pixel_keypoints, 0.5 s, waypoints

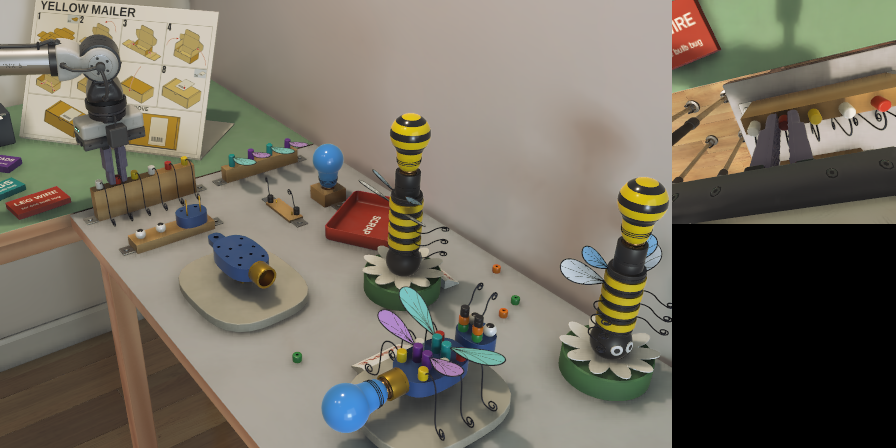R -401 -89 1434, -3 84 54, 81 -30 50, 11. Base. Camera 1493, 0 -86 -51

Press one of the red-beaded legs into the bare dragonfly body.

R275307475277402478289399474 B500500500
